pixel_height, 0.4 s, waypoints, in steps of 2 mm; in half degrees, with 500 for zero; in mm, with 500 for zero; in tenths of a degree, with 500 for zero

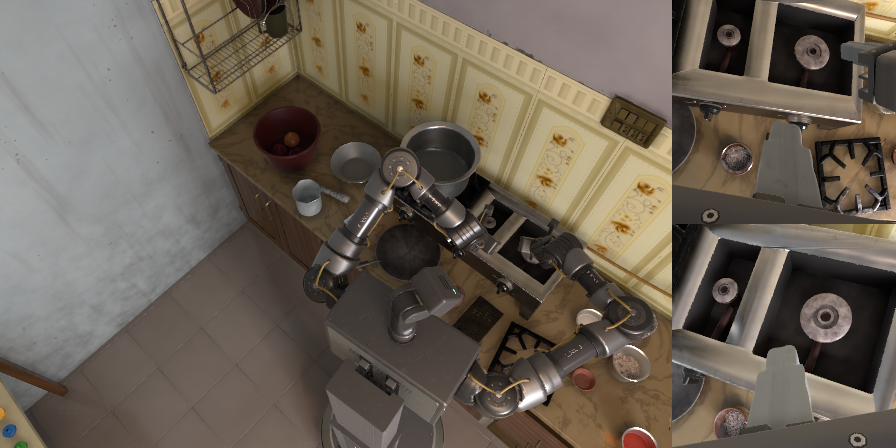R 552 1504 791, 12 81 57, 97 3 -24, 0. L 388 1410 758, 46 82 34, 66 -7 -74, 0. Base. Camera 2692, -5 86 51, 100 6 0

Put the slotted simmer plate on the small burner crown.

R561282589517496550500 L473268569501500499501 B500500500
